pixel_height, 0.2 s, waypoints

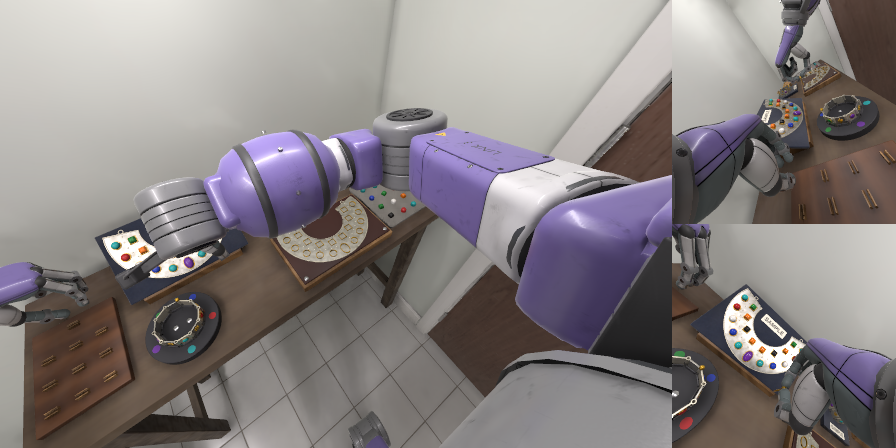R -214 405 264, 11 99 9, -60 0 80, 0, tips 17 36 106, 19 54 107, 7 45 65, -10 42 58. L -455 433 164, 12 98 16, -60 20 -78, 16, tips 15 -31 124, 24 -61 125, 6 -62 125, -10 -40 66. Base. Head -34 52. Camera 507, 0 79 62, 100 0 0

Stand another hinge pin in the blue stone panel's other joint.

R194274090500505500500t500502499i500497499m500500500r500500500 L069304074500500500501t500500500i500499500m500500500r500500500
